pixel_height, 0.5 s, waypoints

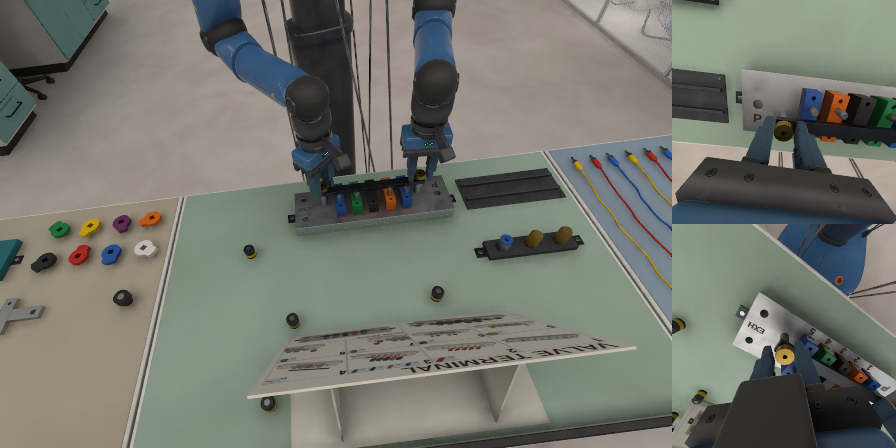R -74 566 531, 0 100 0, 65 0 76, 31. L 149 565 553, 0 100 0, -100 0 -3, 31. Base. Camera 659, -6 80 60, 100 7 0

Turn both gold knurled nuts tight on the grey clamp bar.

R321185094500424500500 L419172094500424500500 B500500500
